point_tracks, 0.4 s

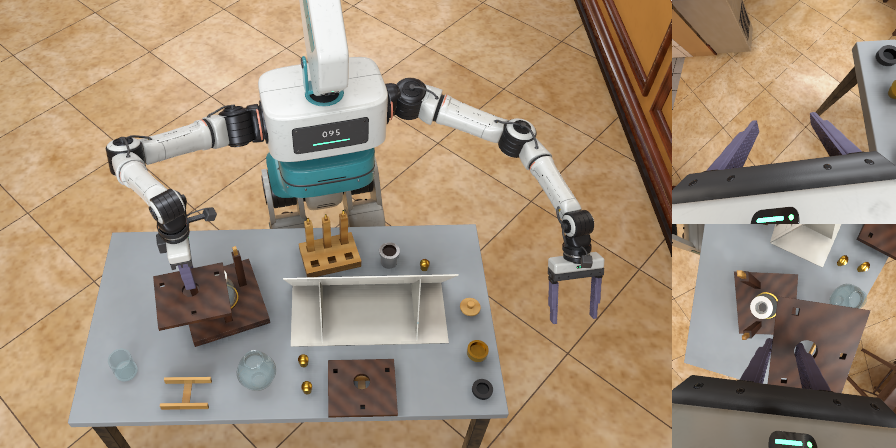R -356 125 1684, 2 63 78, 23 75 -62, 43. L 619 238 1810, 9 92 37, -99 12 -7, 96. Base. Camera 1655, -2 -62 -79
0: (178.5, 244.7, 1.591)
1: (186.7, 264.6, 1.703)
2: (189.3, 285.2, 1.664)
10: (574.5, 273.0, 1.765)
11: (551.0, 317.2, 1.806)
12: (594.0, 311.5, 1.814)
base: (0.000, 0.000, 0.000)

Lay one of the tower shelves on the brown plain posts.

0: (191.6, 215.8, 1.641)
1: (198.3, 238.3, 1.751)
2: (202.4, 254.3, 1.719)
10: (574.4, 272.9, 1.765)
11: (551.0, 317.2, 1.805)
12: (593.9, 311.4, 1.813)
